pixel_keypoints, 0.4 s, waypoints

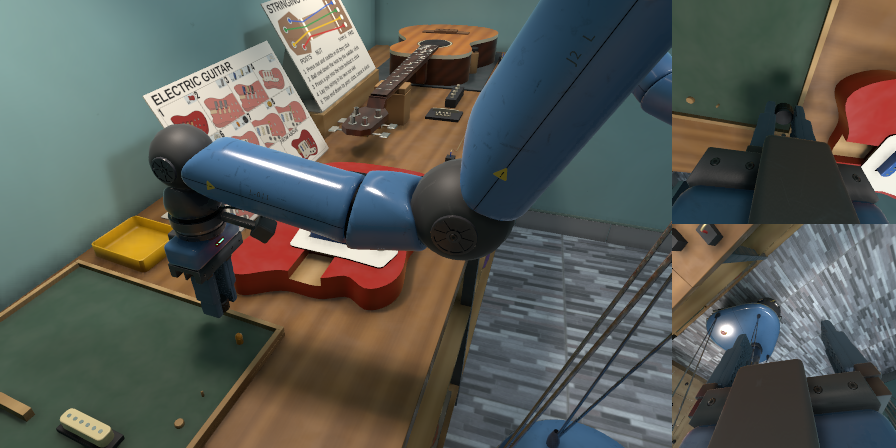R 491 -206 1015, 5 83 55, 74 -40 54, 94. L -165 107 681, 5 83 55, 40 -53 75, 24. Base. Camera 529, -4 -83 -55

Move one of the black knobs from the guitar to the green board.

R743268500 L364555530384646514376660541 B500500500
